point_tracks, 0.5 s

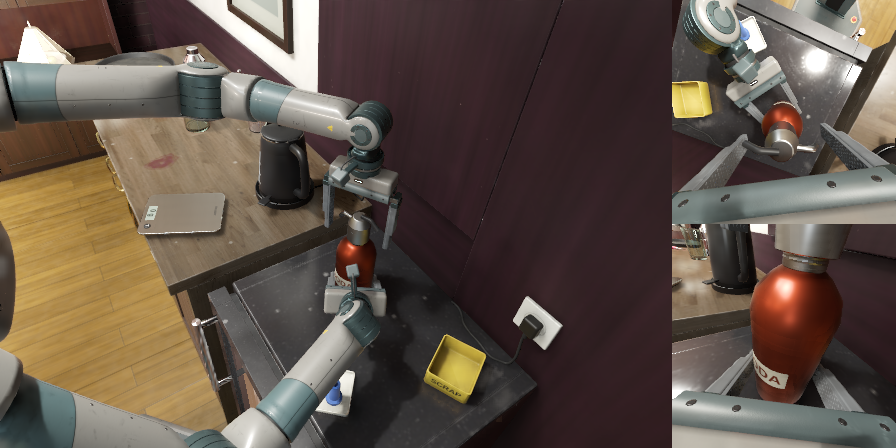R 43 135 1046, 1 -20 98, 100 7 0, 89. L 47 15 930, -5 73 68, -89 -33 30, 128. Base. Camera 855, 4 -74 -68
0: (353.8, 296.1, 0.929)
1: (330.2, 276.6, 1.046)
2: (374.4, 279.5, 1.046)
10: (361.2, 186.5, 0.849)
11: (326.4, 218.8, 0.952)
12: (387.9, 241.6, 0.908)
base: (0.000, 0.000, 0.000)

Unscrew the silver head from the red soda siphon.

0: (353.7, 295.8, 0.929)
1: (332.2, 276.6, 1.047)
2: (372.3, 279.3, 1.047)
10: (362.3, 187.0, 0.849)
11: (358.6, 208.9, 0.984)
12: (356.0, 255.2, 0.875)
